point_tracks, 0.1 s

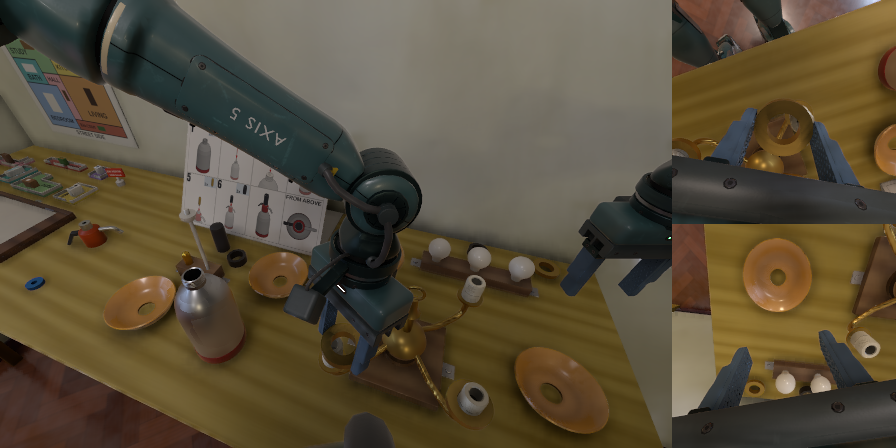R 352 81 398, 0 77 64, -100 0 0, 70. L 9 146 370, -13 84 53, -61 -49 62, 55. Base. Camera 529, 0 -77 -63
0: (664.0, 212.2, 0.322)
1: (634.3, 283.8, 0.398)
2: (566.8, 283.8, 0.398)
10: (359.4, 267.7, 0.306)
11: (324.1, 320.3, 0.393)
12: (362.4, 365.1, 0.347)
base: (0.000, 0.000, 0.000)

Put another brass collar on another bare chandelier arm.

0: (664.4, 212.4, 0.321)
1: (634.5, 284.0, 0.398)
2: (567.0, 283.9, 0.398)
10: (359.8, 267.3, 0.306)
11: (325.6, 321.5, 0.391)
12: (361.0, 363.0, 0.348)
base: (0.002, -0.001, 0.071)
